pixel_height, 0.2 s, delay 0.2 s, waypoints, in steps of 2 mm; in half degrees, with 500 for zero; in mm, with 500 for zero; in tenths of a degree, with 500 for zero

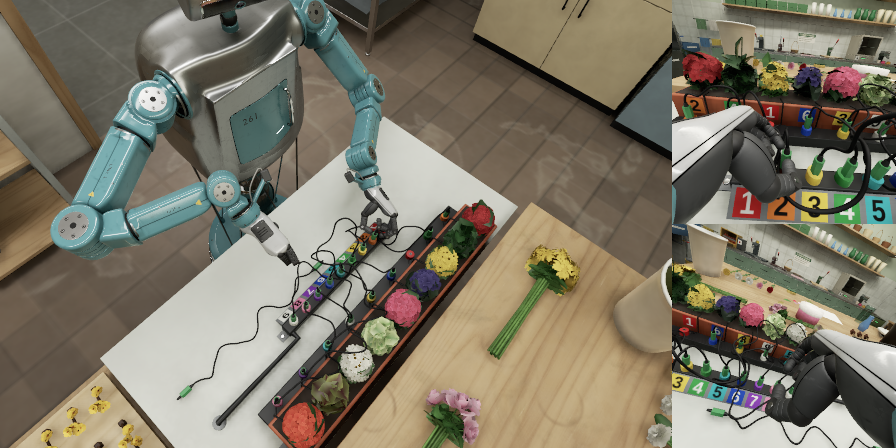R -60 901 438, 33 94 10, 54 -10 -84, 12, tips 18 28 106, 18 66 108, 6 44 74. L 161 1029 551, -25 68 -69, -93 3 37, 9, tips 18 -30 107, 18 -64 107, 7 -44 72. Base. Camera 1945, 5 87 50, 100 -5 0

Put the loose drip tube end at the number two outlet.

R289251522500500500501t500500500i500500500m500500500 L373236460490500506501t500501500i500498500m500500502 B500500500
